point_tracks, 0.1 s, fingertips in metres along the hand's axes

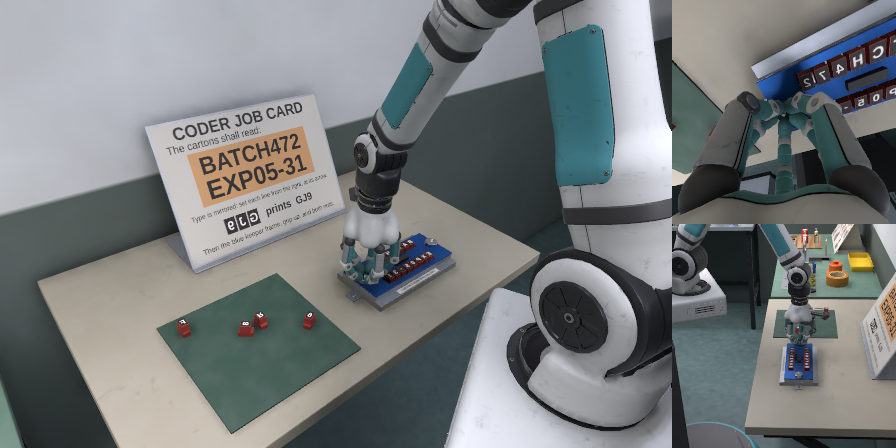R 57 92 889, -6 83 55, 79 38 -49, 13, tips 0 -13 144, 14 -5 145, 9 12 144, -8 13 145, -15 -5 145. Camera 604, 6 -84 -55
0: (371.3, 218.6, 0.823)
1: (357.9, 267.6, 0.897)
2: (372.0, 274.9, 0.881)
3 thumb: (0.000, -0.013, 0.144)
4 index: (0.014, -0.005, 0.145)
5 middle: (0.009, 0.012, 0.144)
6 ring: (-0.008, 0.013, 0.145)
7 little: (-0.015, -0.005, 0.145)

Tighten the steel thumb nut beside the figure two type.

0: (371.0, 220.0, 0.823)
1: (358.3, 268.0, 0.900)
2: (371.3, 277.0, 0.880)
3 thumb: (0.000, 0.009, 0.128)
4 index: (-0.019, 0.006, 0.117)
5 middle: (-0.011, -0.014, 0.117)
6 ring: (0.011, -0.015, 0.117)
7 little: (0.017, 0.006, 0.118)
